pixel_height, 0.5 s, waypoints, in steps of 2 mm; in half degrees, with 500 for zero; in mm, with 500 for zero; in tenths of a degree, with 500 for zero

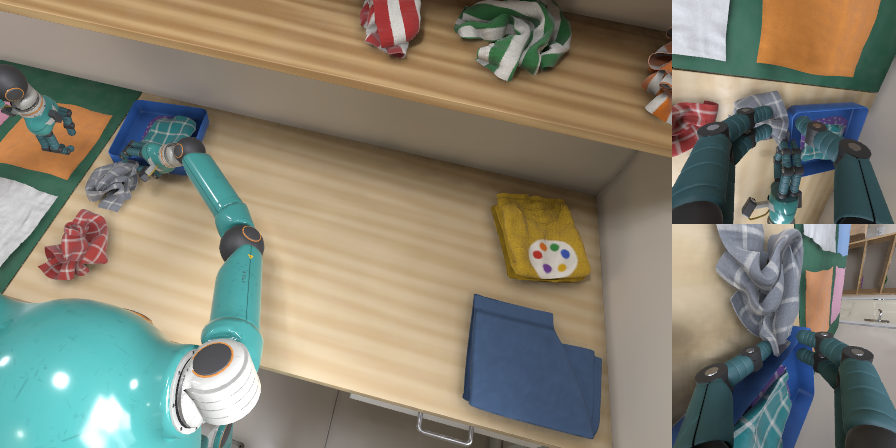R -484 1008 811, -79 55 28, -52 -83 20, 26, tips 0 -21 145, 12 22 146, -12 22 146. L -609 901 792, 3 97 26, 14 -26 96, 25, tips 0 22 146, 12 -21 147, -12 -21 147. Base. Camera 1842, 5 84 53, 100 -6 0

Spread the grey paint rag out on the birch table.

R135163417500500500488t500507501i500494500m500494500 L067138470500500500499t500500500i500500500m500501500
